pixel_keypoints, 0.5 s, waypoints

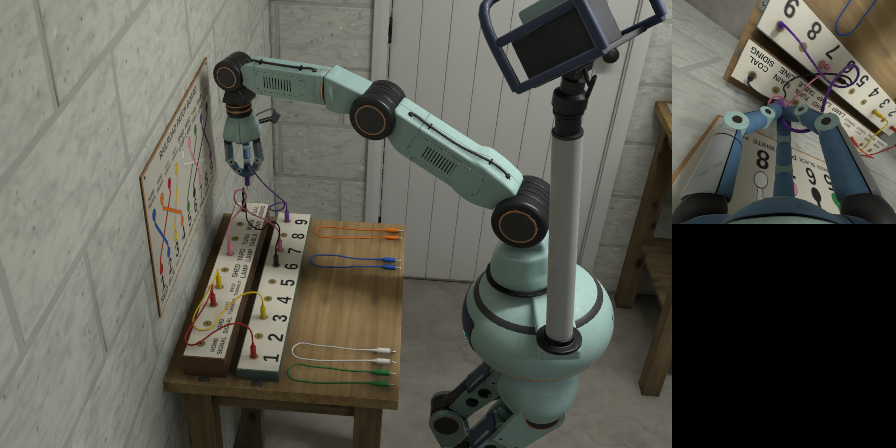R -214 -129 1971, 6 85 53, 1 53 -85, 1, tips 0 -11 147, 6 4 146, -6 4 146. Base. Camera 1239, 2 -82 -57

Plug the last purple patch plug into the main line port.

R412361513416427510413431513t500511495i498494498m503495498 B500500500
